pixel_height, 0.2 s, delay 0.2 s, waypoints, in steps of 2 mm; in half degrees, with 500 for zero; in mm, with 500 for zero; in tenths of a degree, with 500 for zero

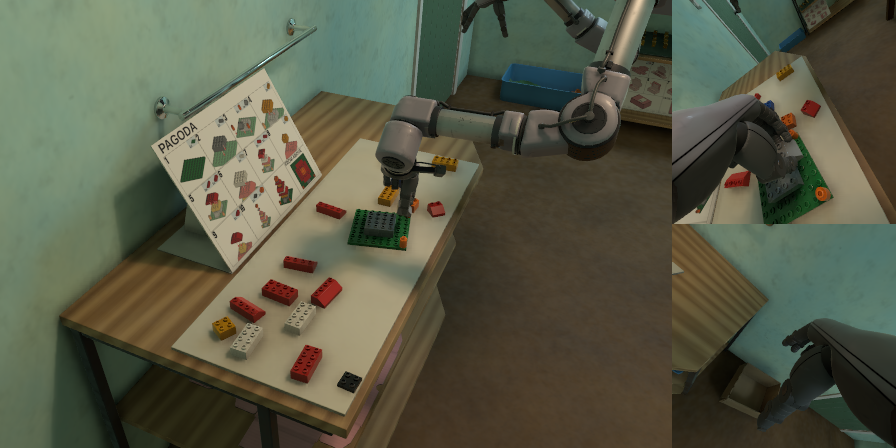R 433 590 1760, 3 100 9, -91 -1 41, 96, tips 15 -12 123, 26 105 124, 5 106 125, -16 106 122, -40 102 103. L 151 739 1083, 0 100 0, -21 0 -98, 23, tips 15 -28 124, 22 -64 124, 5 -67 126, -12 -43 55, -28 -40 51. Base. Camera 1583, 0 59 81, 100 0 0

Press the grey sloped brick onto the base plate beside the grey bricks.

R484030496500500500500t500500500i500500500r500500500 L404210415508506482485t502473490i499510496m500521489r500500500l500500501 B500500500
